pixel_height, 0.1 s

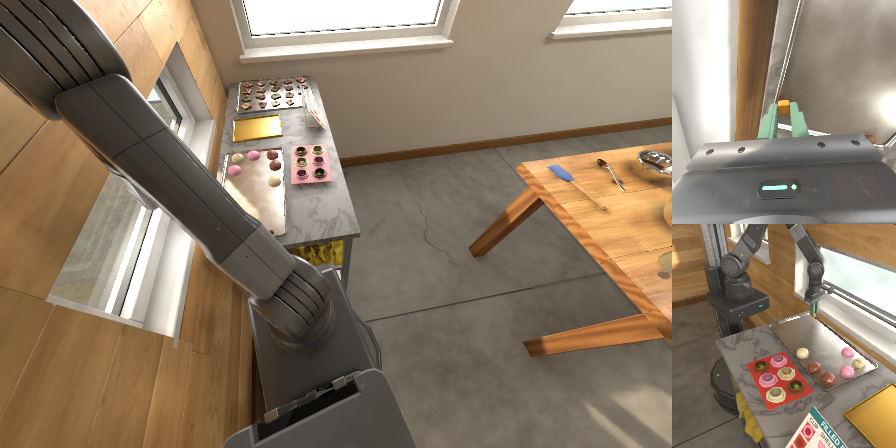R -406 650 435, 0 100 0, 88 0 48, 16. Base. Camera 692, 0 83 57, 100 0 0

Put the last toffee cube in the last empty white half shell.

R213217073500502500497 B500500500
